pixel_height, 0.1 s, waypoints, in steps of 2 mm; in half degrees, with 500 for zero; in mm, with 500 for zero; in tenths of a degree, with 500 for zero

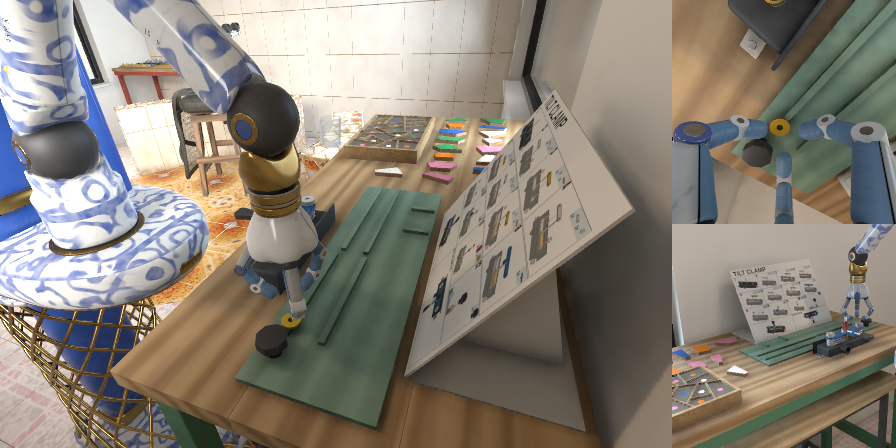R -83 344 369, -1 100 0, 98 1 -21, 38, tips 0 -28 133, 23 13 133, -23 13 133. Base. Camera 1246, -3 52 85, 100 6 0

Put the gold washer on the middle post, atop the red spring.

R287306448499500500496t500495501i499500500m501499500 B500500500
